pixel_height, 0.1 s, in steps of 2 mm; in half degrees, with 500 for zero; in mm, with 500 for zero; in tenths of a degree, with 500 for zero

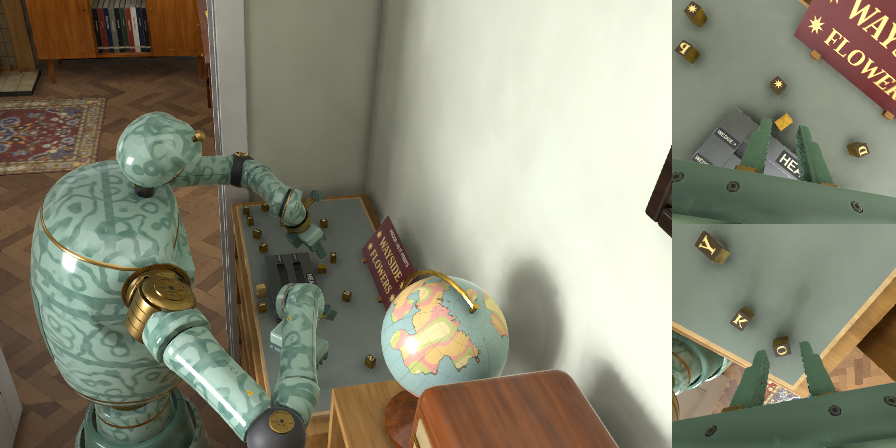R -22 1038 906, 0 100 0, 86 0 -51, 35. L 7 1010 1308, 38 88 30, 63 -1 -78, 28. Base. Camera 1941, 3 58 82, 100 -5 0

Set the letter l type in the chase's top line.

R297377451 L318249463507540485500 B500500500
